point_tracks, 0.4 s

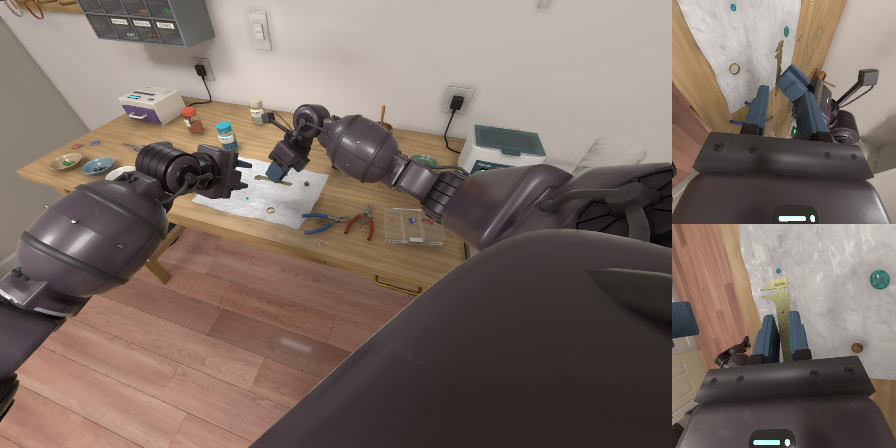R -159 -132 666, -61 58 53, 31 -44 84, 15. L -217 -113 570, 29 -15 95, 28 -93 -23, 36. Camera 502, 0 -66 -75
0: (299.0, 138.3, 0.601)
1: (271.2, 174.8, 0.651)
2: (278.1, 171.1, 0.680)
10: (196.0, 170.2, 0.457)
11: (241.4, 160.7, 0.564)
12: (236.7, 184.9, 0.577)

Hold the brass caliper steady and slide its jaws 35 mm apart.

0: (314.2, 137.2, 0.603)
1: (280.5, 172.9, 0.630)
2: (286.0, 173.0, 0.657)
10: (214.3, 170.2, 0.494)
11: (253.2, 162.4, 0.603)
12: (249.2, 185.3, 0.614)
